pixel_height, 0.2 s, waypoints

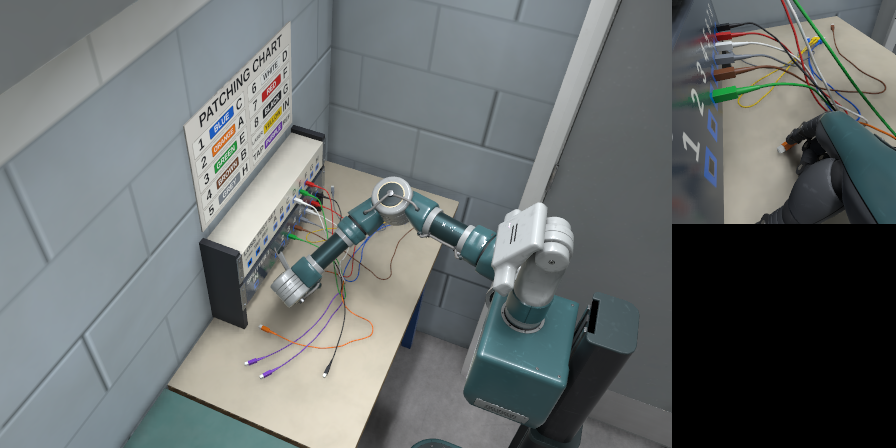R -64 1311 1065, -40 78 48, 82 7 57, 63, tips 15 -7 125, 15 100 125, 6 43 74, -10 41 66, -21 39 60. Base. Camera 1345, 3 72 69, 100 -4 0

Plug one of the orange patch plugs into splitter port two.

R294274025499500501499t500500500i501500500m500500500r500500500l500500500 B500500500
